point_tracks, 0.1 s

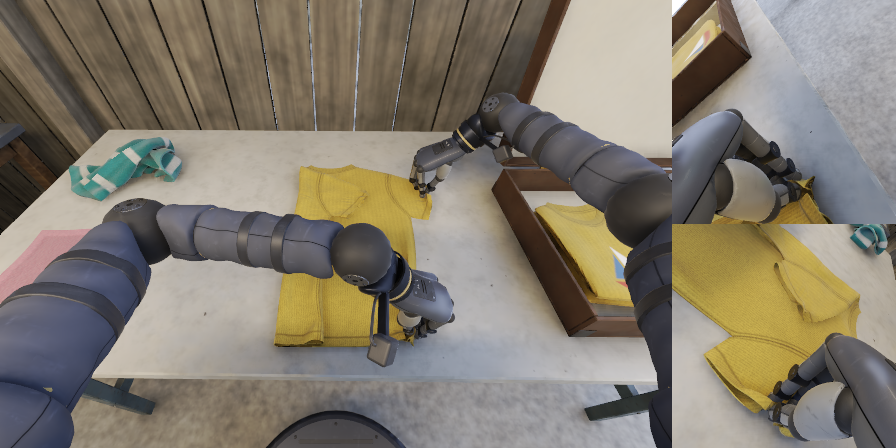R 218 -81 693, 0 66 75, -100 0 0, 0, tips 14 41 125, 21 51 126, 2 48 125, -13 47 122, -28 49 109. L 134 176 468, 0 66 75, -100 0 0, 0, tips 15 -38 125, 22 -50 126, 4 -48 126, -13 -47 122, -28 -49 109. Base. Head 0 49. Camera 483, 0 -66 -75
0: (436.5, 148.8, 0.603)
1: (427.4, 190.4, 0.693)
2: (419.3, 190.4, 0.693)
3: (0.014, 0.041, 0.125)
4: (0.021, 0.051, 0.126)
5: (0.002, 0.048, 0.125)
6: (-0.013, 0.047, 0.122)
7: (-0.028, 0.049, 0.109)
10: (434.2, 294.7, 0.378)
11: (409.0, 328.4, 0.468)
12: (421.0, 328.4, 0.468)
13: (0.015, -0.038, 0.125)
14: (0.022, -0.050, 0.126)
15: (0.004, -0.048, 0.126)
16: (-0.013, -0.047, 0.122)
17: (-0.028, -0.049, 0.109)
base: (0.000, 0.000, 0.000)
head: (-0.001, 0.850)

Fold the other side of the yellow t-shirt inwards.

0: (437.2, 141.8, 0.590)
1: (427.9, 185.2, 0.680)
2: (419.6, 185.2, 0.680)
3: (0.021, 0.083, 0.100)
4: (0.018, 0.026, 0.113)
5: (0.005, 0.039, 0.119)
6: (-0.013, 0.048, 0.122)
10: (431.0, 292.9, 0.374)
11: (408.7, 327.3, 0.465)
12: (420.9, 327.2, 0.464)
13: (0.021, -0.079, 0.101)
14: (0.018, -0.025, 0.113)
15: (0.005, -0.036, 0.119)
16: (-0.013, -0.047, 0.121)
17: (-0.028, -0.050, 0.109)
